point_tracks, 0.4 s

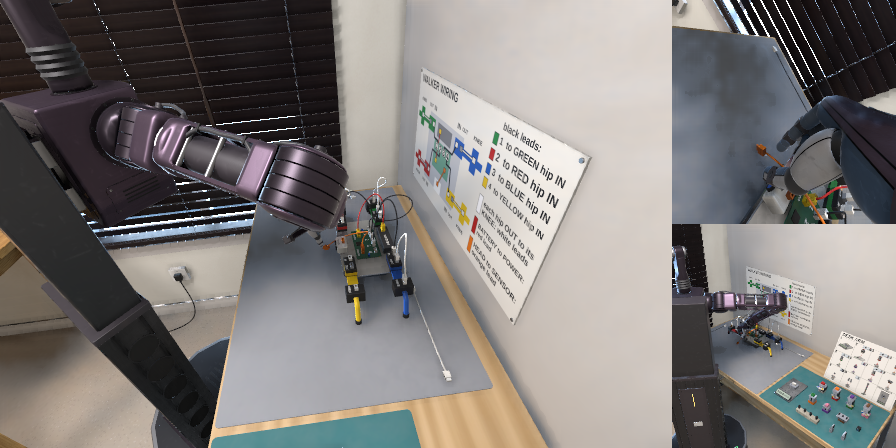R -48 40 816, 24 68 69, -38 -59 71, 10, tips 13 23 105, 13 56 106, 5 36 62, -8 34 55, -18 33 50. Base. Camera 646, -8 -80 -60
0: (303.0, 205.7, 0.733)
1: (318.8, 241.5, 0.805)
2: (315.0, 234.5, 0.827)
3: (0.013, 0.023, 0.105)
4: (0.013, 0.056, 0.106)
5: (0.005, 0.036, 0.062)
6: (-0.008, 0.034, 0.055)
7: (-0.018, 0.033, 0.050)
base: (0.000, 0.000, 0.000)

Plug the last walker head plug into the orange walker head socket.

0: (306.9, 205.3, 0.811)
1: (321.8, 238.3, 0.882)
2: (319.7, 231.5, 0.904)
4: (0.012, 0.055, 0.106)
5: (0.006, 0.036, 0.063)
6: (-0.008, 0.034, 0.056)
7: (-0.017, 0.033, 0.050)
